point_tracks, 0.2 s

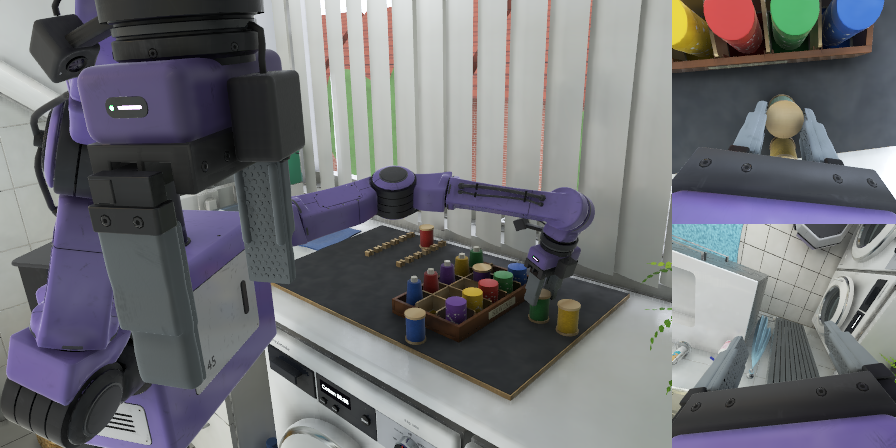R -56 41 285, 7 94 33, 32 -34 89, 94. L 431 149 1147, -4 84 55, 90 -20 38, 41. Base. Camera 622, -7 -94 -33
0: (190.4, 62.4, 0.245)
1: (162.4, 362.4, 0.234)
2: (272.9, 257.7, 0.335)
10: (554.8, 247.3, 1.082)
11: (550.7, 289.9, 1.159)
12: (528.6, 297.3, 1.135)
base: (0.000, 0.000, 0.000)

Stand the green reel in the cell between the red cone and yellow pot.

0: (190.6, 62.1, 0.245)
1: (162.5, 361.9, 0.234)
2: (272.9, 257.4, 0.335)
10: (553.7, 231.3, 1.071)
11: (547.8, 276.0, 1.147)
12: (529.2, 282.0, 1.127)
